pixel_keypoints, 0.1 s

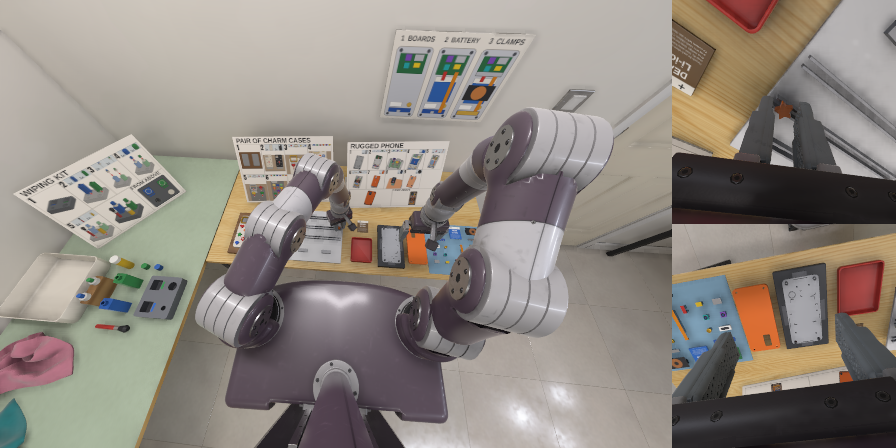R 264 44 726, 0 48 87, -100 -5 3, 94. L 14 10 980, 0 48 88, -92 34 -18, 22. Base. Camera 1707, 0 -48 -88

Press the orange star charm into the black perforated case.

R594491500 L503482503 B500500500
